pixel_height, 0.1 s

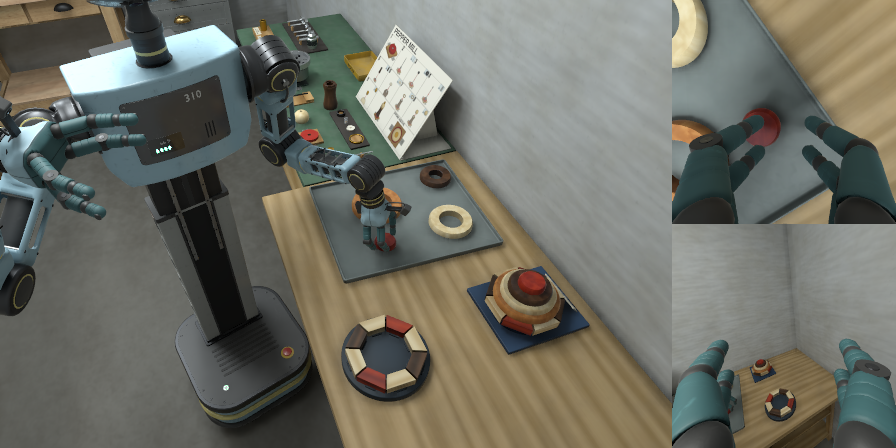R -297 377 474, 99 7 -13, -14 11 -98, 112, tips 19 -66 131, 19 66 131, -19 66 131, -19 -66 131. L 104 911 818, 22 97 -4, -36 5 -93, 42, tips 19 29 131, 19 -29 131, -19 -29 131, -19 29 131. Base. Camera 984, -1 72 69, 100 2 0

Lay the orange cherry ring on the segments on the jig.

R111163607500500500500 L382216071501497508500t500500500i500500500m500500500r500500500 B500500500
